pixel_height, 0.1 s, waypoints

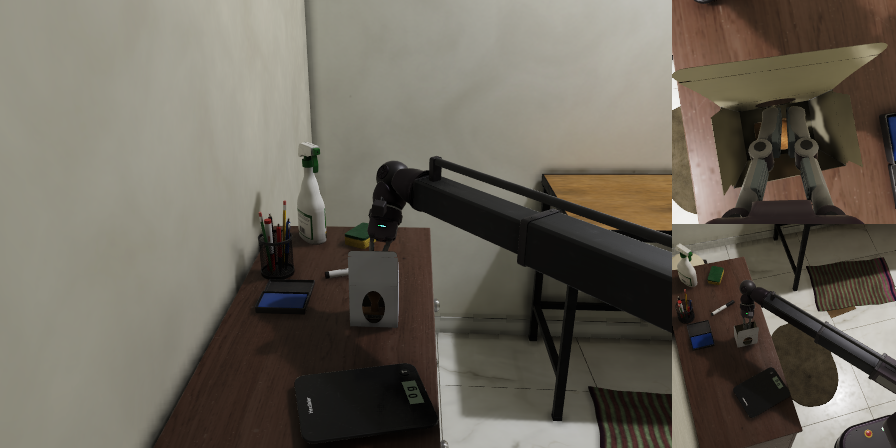R 56 567 1123, -25 77 -59, -96 -13 24, 4. Camera 691, -1 38 92, 100 4 0

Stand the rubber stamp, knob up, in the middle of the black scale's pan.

R373272110512493489540
